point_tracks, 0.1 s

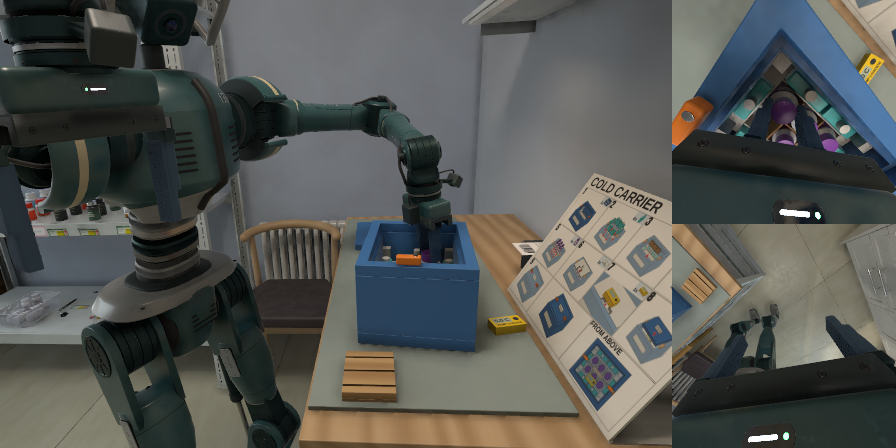R -186 3 333, 5 95 31, -49 29 -82, 110. L 194 59 842, 16 93 34, 32 28 -91, 32. Base. Camera 445, -5 -95 -31
0: (70.5, 70.3, 0.296)
1: (172.2, 206.2, 0.386)
2: (17.2, 255.0, 0.280)
10: (423.9, 196.6, 0.801)
11: (435.9, 256.1, 0.818)
12: (422.6, 247.4, 0.866)
base: (0.000, 0.000, 0.000)

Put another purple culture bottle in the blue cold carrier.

0: (70.5, 70.4, 0.296)
1: (172.1, 206.3, 0.387)
2: (17.2, 255.1, 0.280)
10: (423.8, 199.3, 0.803)
11: (431.6, 255.9, 0.834)
12: (426.4, 252.4, 0.853)
